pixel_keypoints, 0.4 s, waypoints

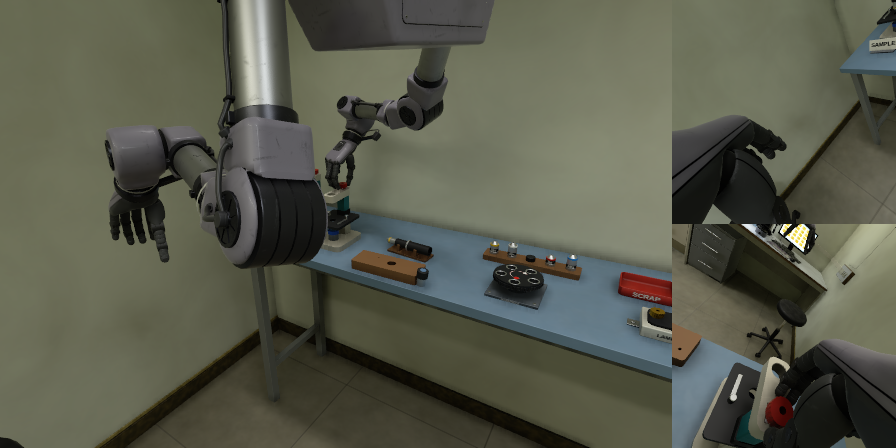R 21 -132 1315, 5 92 39, -77 28 -57, 32, tips 15 23 124, 23 70 125, 5 70 125, -11 40 66, -27 38 59. L -340 40 758, 5 92 39, 60 28 -75, 96, tips 15 12 123, 26 -105 124, 5 -106 125, -16 -106 122, -40 -102 103. Base. Camera 561, -4 -93 -37

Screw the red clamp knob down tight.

R504383500509436499501440498t501509499i500495500m500494499r500501499l500500500 L305439500328546500312516500 B500500500
